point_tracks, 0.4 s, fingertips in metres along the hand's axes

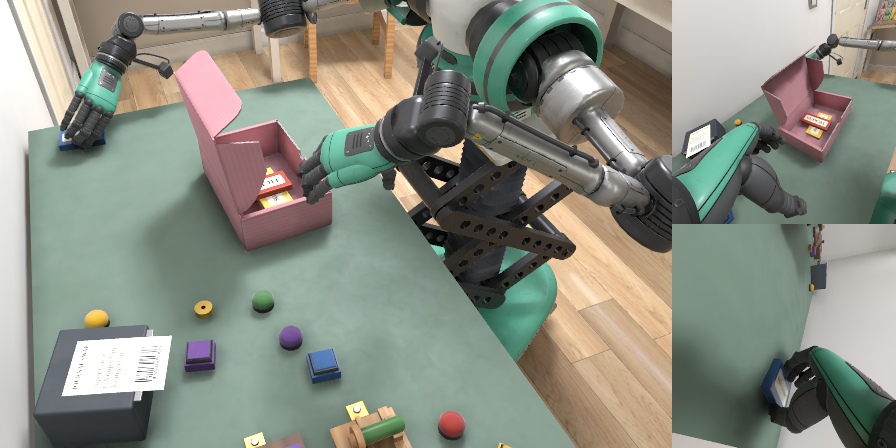R -495 -178 1178, -66 67 35, 28 65 -71, 44, tips 16 21 124, 20 81 125, 3 78 125, -12 75 122, -27 77 109. L 22 -60 825, 5 42 90, 99 8 -9, 84, tips 15 3 124, 21 -96 126, 4 -96 125, -13 -97 122, -27 -97 106. Base. Camera 1482, 0 -74 -68
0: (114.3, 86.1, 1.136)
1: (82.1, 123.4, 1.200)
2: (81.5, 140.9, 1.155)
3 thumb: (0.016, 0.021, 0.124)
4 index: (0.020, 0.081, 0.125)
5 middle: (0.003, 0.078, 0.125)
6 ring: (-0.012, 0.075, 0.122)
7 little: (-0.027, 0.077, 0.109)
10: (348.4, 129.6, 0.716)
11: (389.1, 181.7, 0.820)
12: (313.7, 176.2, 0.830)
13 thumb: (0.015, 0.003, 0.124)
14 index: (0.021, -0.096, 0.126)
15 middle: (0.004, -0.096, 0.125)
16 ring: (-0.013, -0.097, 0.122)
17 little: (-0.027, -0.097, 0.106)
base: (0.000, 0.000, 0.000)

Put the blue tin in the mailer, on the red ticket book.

0: (112.0, 59.0, 1.101)
1: (79.1, 100.8, 1.161)
2: (78.6, 113.9, 1.127)
3 thumb: (0.016, 0.034, 0.122)
4 index: (0.021, 0.068, 0.124)
5 middle: (0.004, 0.072, 0.124)
6 ring: (-0.012, 0.073, 0.122)
7 little: (-0.027, 0.075, 0.109)
10: (347.8, 129.8, 0.716)
11: (388.6, 181.9, 0.820)
12: (313.2, 176.4, 0.830)
